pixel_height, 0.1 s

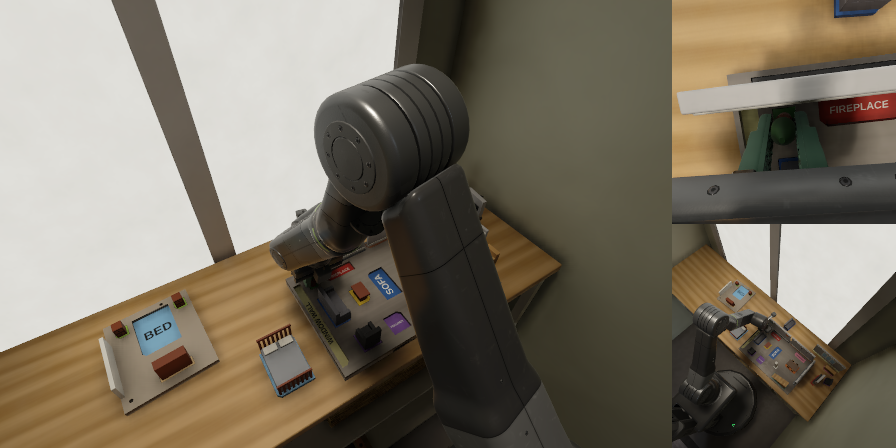R -66 686 517, -13 97 21, 88 1 48, 19. Base. Camera 731, -1 70 71, 100 2 0

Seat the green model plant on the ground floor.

R312278044500500500515 B500500500
